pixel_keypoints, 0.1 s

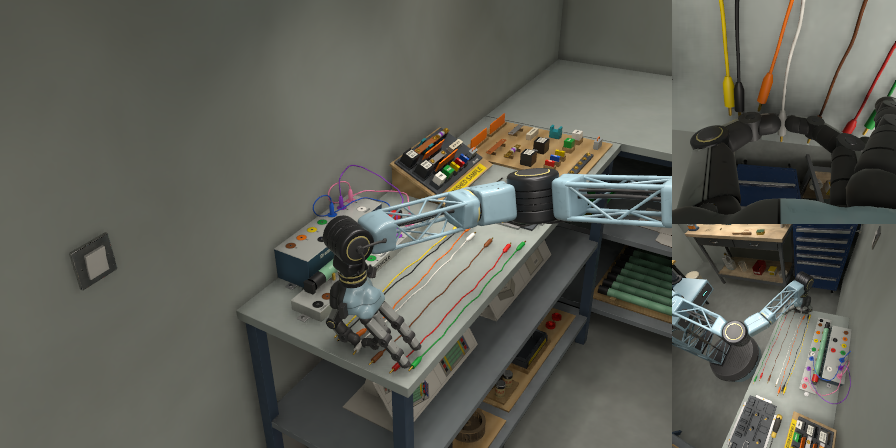R 57 269 1626, 12 85 51, 87 15 -46, 4, tips 0 -16 158, 30 118 162, 0 11 160, -30 119 162. Base. Camera 1099, -7 -85 -52

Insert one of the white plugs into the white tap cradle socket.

R518600492521664492527667494t500519488i500492506m500472480r500492506 B500500500
